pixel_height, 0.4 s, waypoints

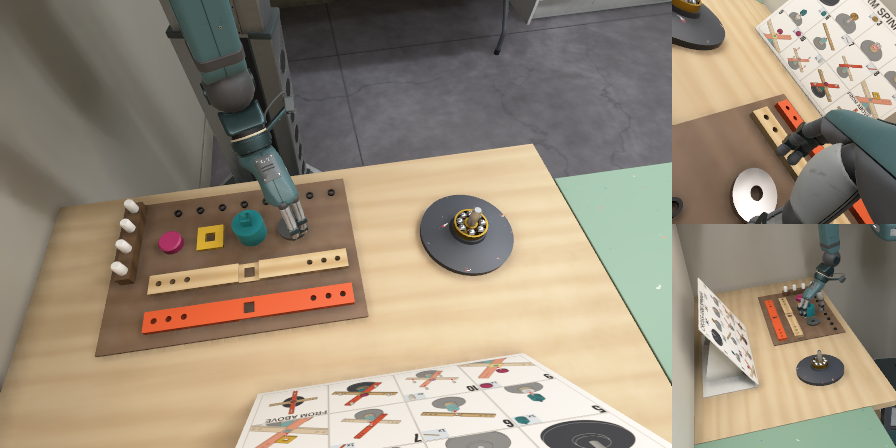R -112 549 355, 1 100 -1, 44 -1 -90, 68, tips 15 5 124, 24 89 126, 6 88 125. Base. Camera 605, -4 86 52, 100 5 0

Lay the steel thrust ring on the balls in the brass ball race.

R290223021500500500501t500499500i500500500m500500500 B500500500
